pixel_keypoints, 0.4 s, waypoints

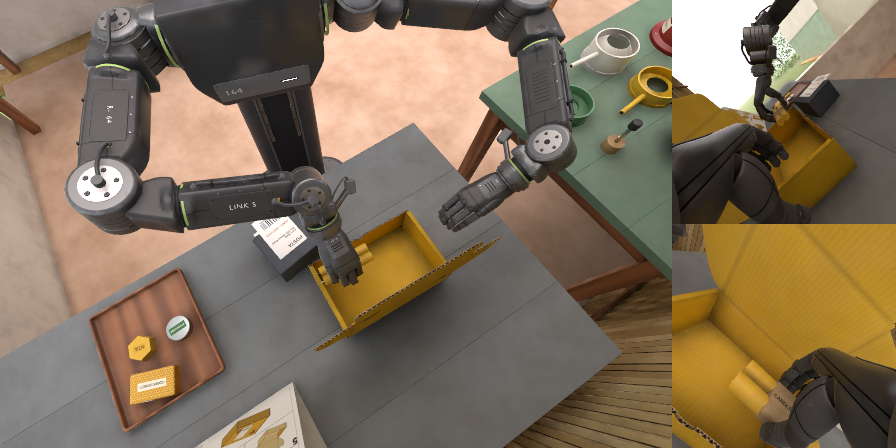R 23 82 702, 6 38 92, 50 79 -36, 36, tips 13 13 105, 18 61 106, 4 61 105, -10 62 102, -23 57 92. L 249 -25 713, -18 48 86, 88 -32 36, 52, tips 12 -7 104, 18 -72 105, 3 -72 105, -11 -72 102, -23 -74 92. Base. Camera 800, -6 -38 -92

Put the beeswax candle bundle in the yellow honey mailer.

R515548634511560610521581619t501520496i499490498m499494499r500499500l500500500 L650429500t500500500i500500500m500500500r500500500 B500500500
